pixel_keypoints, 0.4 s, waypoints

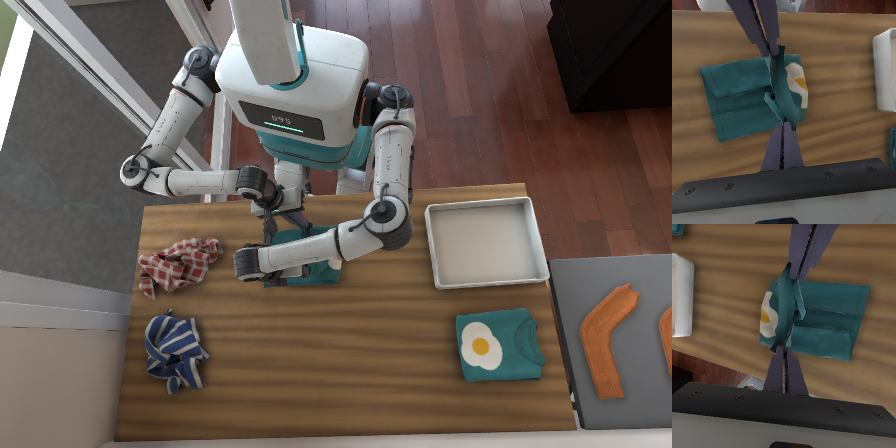R -97 -3 1043, 36 35 87, -93 17 32, 4. L -91 131 1000, 35 18 92, 94 -12 -33, 2. Base. Camera 1899, -7 -30 -95

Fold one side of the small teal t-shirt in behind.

R434480532459501528455503526 L433569533459573528455573526 B500500500
